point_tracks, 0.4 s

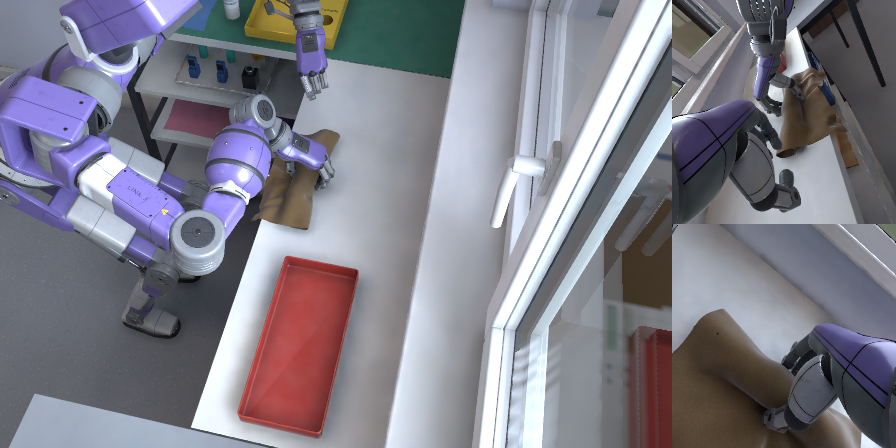R -57 -107 1498, 0 54 84, 99 10 -6, 44, tips 16 11 124, 21 71 125, 4 69 125, -13 68 122. L -51 -300 1544, 14 59 79, -5 -79 61, 17, tips 17 -24 106, 17 -70 108, 6 -43 74, -10 -40 66. Camera 1970, 1 -55 -84
0: (307.1, 138.3, 1.398)
1: (294.3, 172.6, 1.500)
2: (323.2, 175.5, 1.496)
3: (0.016, 0.011, 0.124)
4: (0.021, 0.071, 0.125)
5: (0.004, 0.069, 0.125)
6: (-0.013, 0.068, 0.122)
10: (302.6, 46.9, 1.449)
11: (311.9, 84.0, 1.555)
12: (312.5, 95.2, 1.533)
13: (0.017, -0.024, 0.106)
14: (0.017, -0.070, 0.108)
15: (0.006, -0.043, 0.074)
16: (-0.010, -0.040, 0.066)

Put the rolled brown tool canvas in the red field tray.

0: (303.2, 121.3, 1.357)
1: (296.2, 158.9, 1.459)
2: (318.9, 160.6, 1.455)
3: (0.016, 0.026, 0.123)
4: (0.021, 0.062, 0.123)
5: (0.004, 0.066, 0.124)
6: (-0.012, 0.064, 0.121)
10: (302.7, 47.0, 1.449)
11: (312.0, 84.1, 1.555)
12: (312.5, 95.2, 1.533)
14: (0.017, -0.069, 0.108)
15: (0.006, -0.043, 0.075)
